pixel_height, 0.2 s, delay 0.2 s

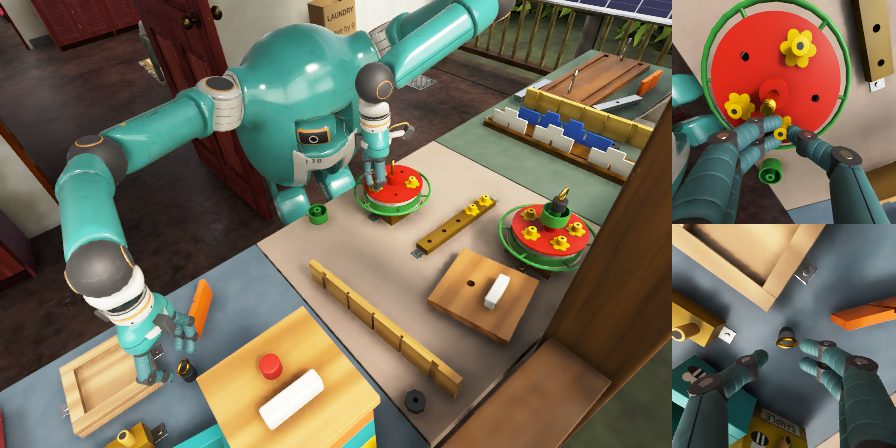R -326 583 298, 1 100 -2, 24 2 97, 34, tips 0 -26 146, 12 25 146, -12 25 146. L 33 561 690, -2 100 0, 18 1 -98, 3, tips 0 10 144, 12 -10 145, -12 -10 146. Base. Camera 654, -7 70 71, 99 10 0

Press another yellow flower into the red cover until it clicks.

R175359071500500500501t500500500i500500500m500500500 L375182091502500499505t500503500i500497500m500497500 B500500500
